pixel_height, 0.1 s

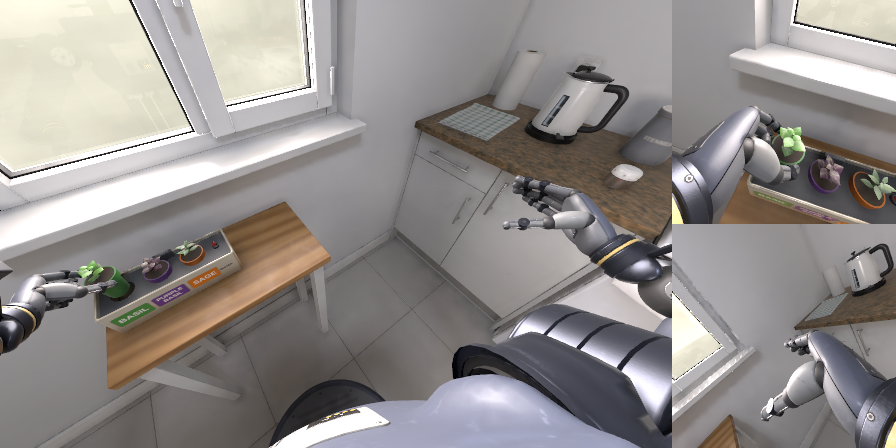R 350 295 321, -80 26 55, 51 -20 84, 96, tips 15 -12 123, 21 106 124, 4 106 125, -13 107 122, -28 104 102. L -518 443 236, 26 71 66, 93 0 -37, 33, tips 14 -14 124, 14 -79 125, 6 -45 63, -10 -43 55, -22 -42 51. Base. Camera 590, 0 75 67, 100 0 0

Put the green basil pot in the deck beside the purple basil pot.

R515201295 L104282128501500500485t501484498i502515498m500500500r500500500l500500500 B500500500
